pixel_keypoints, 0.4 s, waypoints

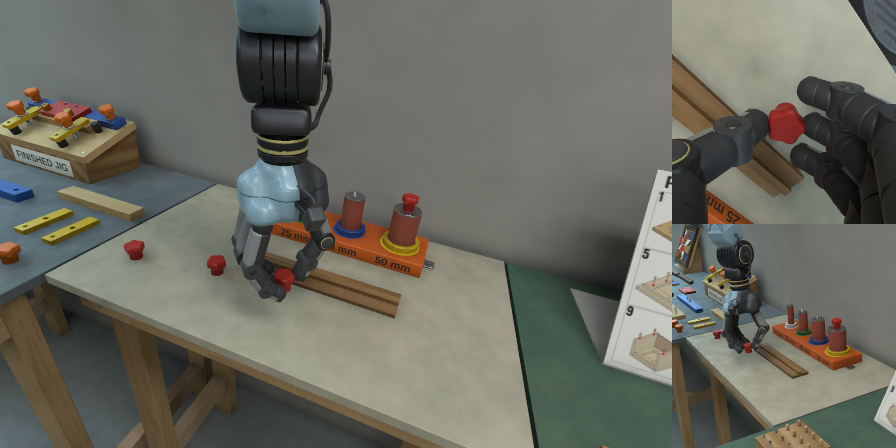R -75 70 492, -7 86 50, -90 17 -40, 24, tips 0 -23 175, 30 18 177, 0 24 179, -30 17 177. Camera 384, 12 -86 -49

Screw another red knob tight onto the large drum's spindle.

R485390611487493597474501599t500505498i500500500m500492498r500500500
